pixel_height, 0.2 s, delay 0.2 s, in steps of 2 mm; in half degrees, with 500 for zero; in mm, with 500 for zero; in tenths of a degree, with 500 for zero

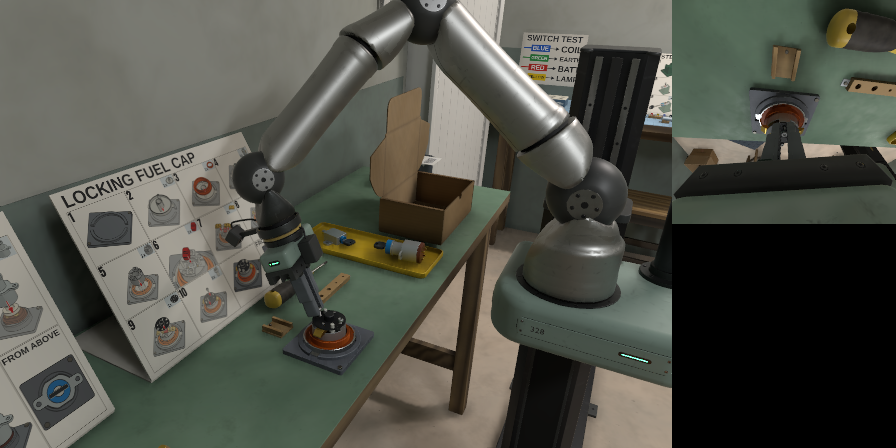R -32 461 718, 36 93 -11, 29 0 96, 8. Base. Camera 1327, 0 40 91, 100 -1 0

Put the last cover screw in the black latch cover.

R312305433500500500499 B500500500
